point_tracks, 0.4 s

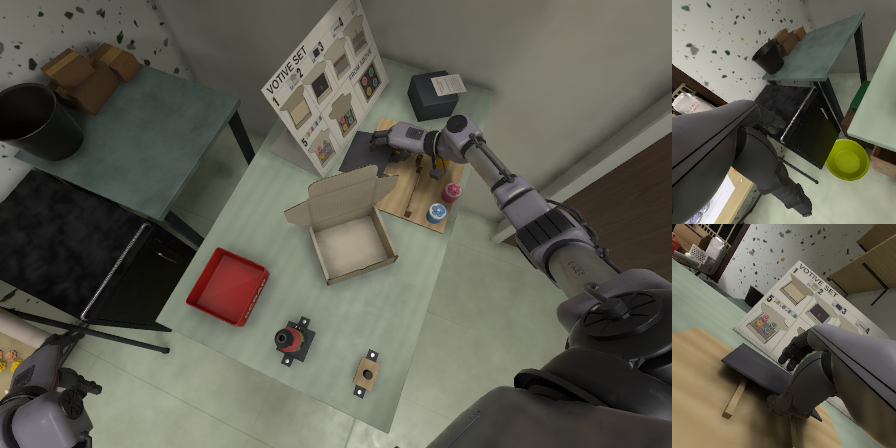R 132 -203 913, -43 14 89, -81 -50 -31, 46, tips 15 17 124, 23 78 125, 5 77 125, -11 40 66, -27 38 59. L -505 280 643, 0 36 93, 60 74 -29, 96, tips 15 12 123, 26 -105 124, 5 -106 125, -16 -106 122, -40 -102 103. Base. Camera 820, 0 -36 -93
0: (408.2, 135.7, 0.807)
1: (390.2, 158.4, 0.924)
2: (372.5, 145.2, 0.903)
3: (0.015, 0.017, 0.124)
4: (0.023, 0.078, 0.125)
5: (0.005, 0.077, 0.125)
6: (-0.011, 0.040, 0.066)
7: (-0.027, 0.038, 0.059)
10: (30.4, 365.6, 0.531)
11: (94.6, 388.3, 0.626)
12: (72.8, 338.0, 0.660)
13: (0.015, 0.012, 0.123)
14: (0.026, -0.105, 0.124)
15: (0.005, -0.106, 0.125)
16: (-0.016, -0.106, 0.122)
17: (-0.040, -0.102, 0.103)
base: (0.000, 0.000, 0.000)

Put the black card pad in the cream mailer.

0: (413.2, 139.1, 0.811)
1: (390.2, 158.7, 0.925)
2: (375.5, 146.1, 0.902)
3: (0.015, 0.023, 0.123)
4: (0.023, 0.075, 0.125)
5: (0.005, 0.074, 0.124)
6: (-0.011, 0.040, 0.065)
10: (30.3, 365.6, 0.531)
11: (94.5, 388.2, 0.626)
12: (72.7, 337.9, 0.660)
